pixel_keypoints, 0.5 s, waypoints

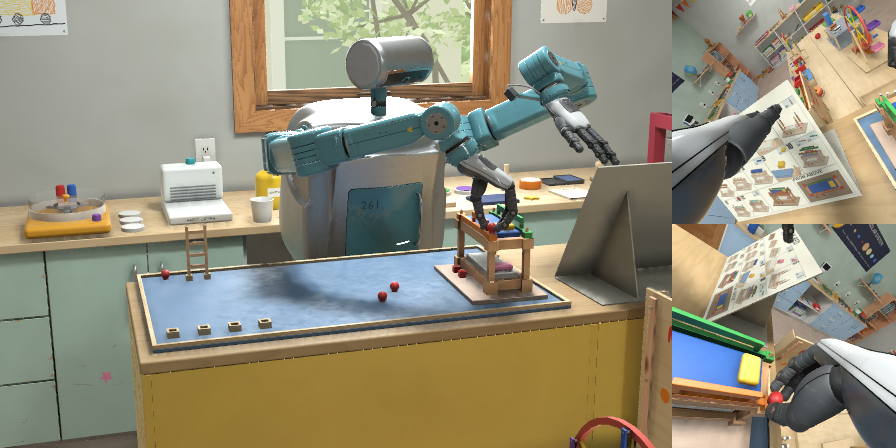R 300 -1 1802, -1 97 24, 95 8 -30, 12, tips 15 32 124, 24 59 126, 6 59 125. L 486 -123 1950, 2 97 24, -59 -18 78, 30, tips 55 -104 75, 27 -143 97, 4 -153 102. Base. Camera 591, -1 -97 -24

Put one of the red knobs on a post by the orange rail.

R657406500643497501665500499t500494500i500507500m500508500 L733324500723408499739413501t500500500i500500501m500500499 B500500500
